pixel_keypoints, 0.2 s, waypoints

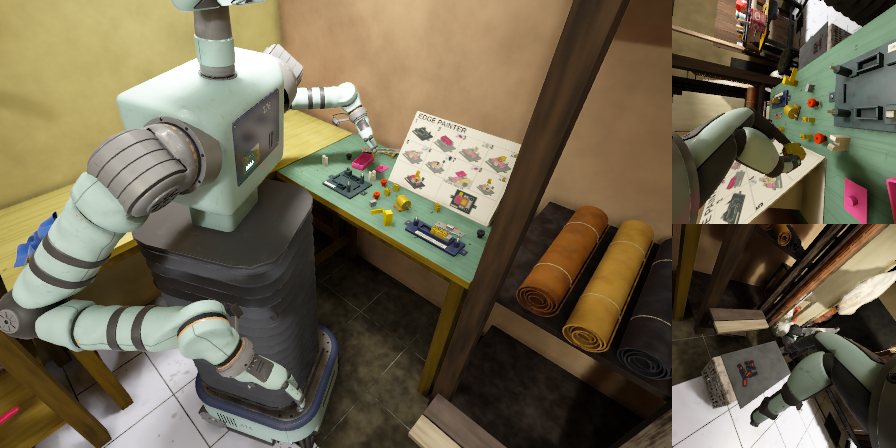R -110 310 658, 0 77 64, 95 19 -23, 81, tips 13 -10 103, 18 89 104, 3 90 105. L 132 -257 1256, 47 64 61, -23 -58 78, 8, tips 13 -25 104, 13 -53 105, 5 -38 52. Base. Camera 725, 0 -77 -64

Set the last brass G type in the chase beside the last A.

R432699500415738500465763500 L524357472538399466540402472t501485495i502514495m500500500 B500500500
